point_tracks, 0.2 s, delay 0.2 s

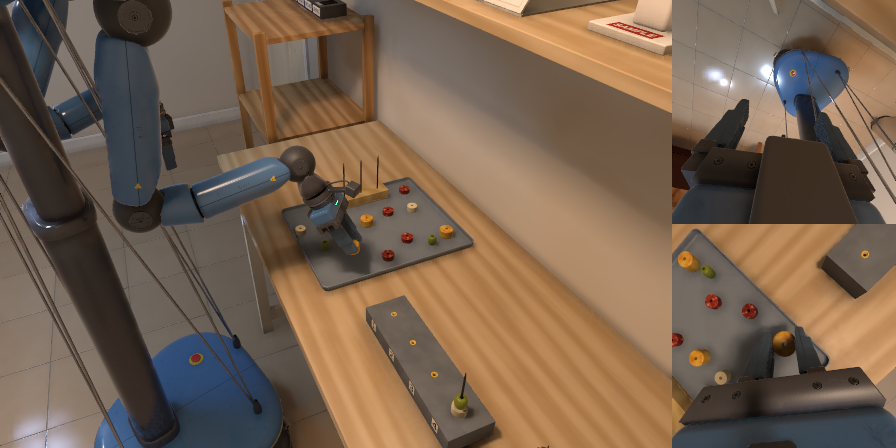R 37 42 1146, 52 74 42, -24 60 -76, 31. L -479 -184 1419, 4 80 60, 60 46 -65, 94. Base. Camera 816, -4 -80 -60
0: (322.9, 201.2, 1.096)
1: (353.8, 234.9, 1.165)
2: (348.9, 249.2, 1.127)
10: (151.5, 116.7, 1.347)
11: (170.6, 164.5, 1.382)
12: (154.9, 149.1, 1.456)
base: (0.000, 0.000, 0.000)

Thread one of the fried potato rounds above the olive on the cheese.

0: (344.3, 204.9, 0.993)
1: (376.9, 248.8, 1.045)
2: (364.6, 262.7, 1.013)
10: (151.6, 116.7, 1.347)
11: (170.7, 164.5, 1.382)
12: (155.0, 149.1, 1.456)
